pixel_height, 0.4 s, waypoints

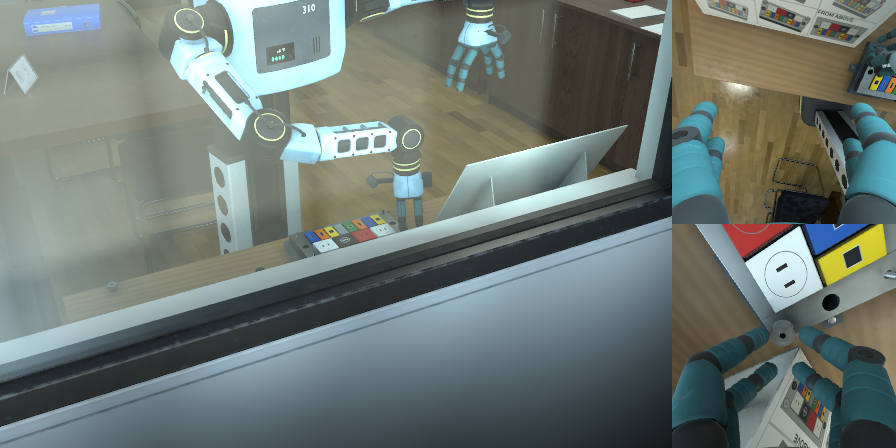R 145 900 1529, 8 100 -1, 5 0 100, 24, tips 18 -20 130, 19 21 131, -19 15 129, -19 -14 129. L 304 629 1722, 0 100 0, -81 0 -59, 112, tips 19 66 131, 19 -66 131, -19 -66 131, -19 66 131. Base. Camera 966, -1 51 86, 100 3 0

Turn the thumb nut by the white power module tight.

R406218066501382500501t500499501i500501500m500505501r500493502 L474076337500500500500 B500500500
